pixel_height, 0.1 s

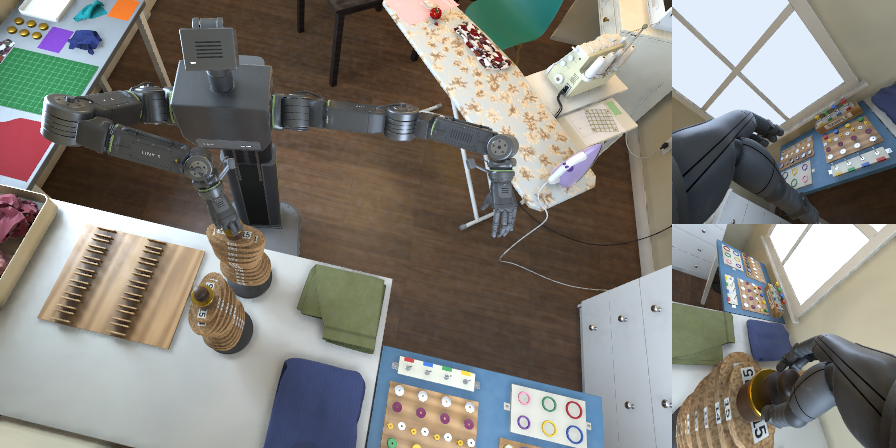R -203 1071 491, -1 100 0, 54 1 -84, 41, tips 12 12 105, 20 65 105, 5 66 105, -8 34 55, -18 33 48. L 509 1008 496, 2 95 -30, -8 30 95, 81, tips 13 10 103, 18 -89 104, 3 -90 105, -11 -90 102, -24 -88 86. Base. Camera 1569, 7 90 42, 100 -8 0

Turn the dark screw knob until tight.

R231221498500428499499t500500500i500500500m500500500r500500501l500500501 L489219560500500500500 B500500500
